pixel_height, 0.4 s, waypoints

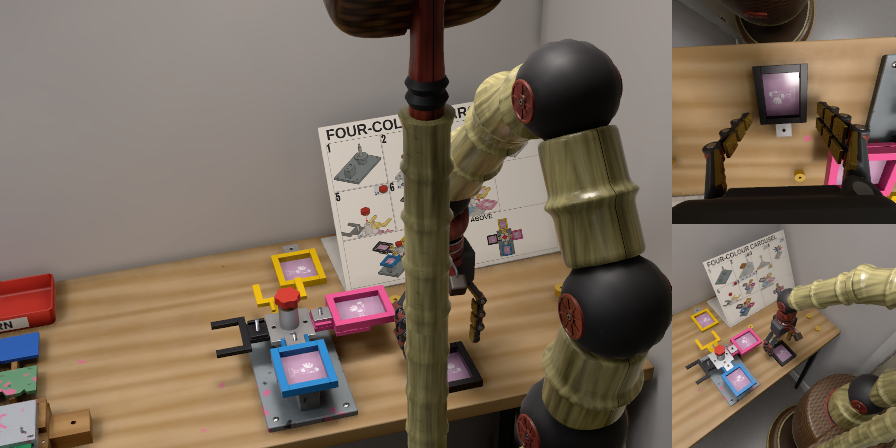R 117 1015 1218, -1 100 0, -97 -1 -23, 102. Camera 1059, -3 54 84, 100 5 0

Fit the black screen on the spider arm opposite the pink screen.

R440352018500499499500
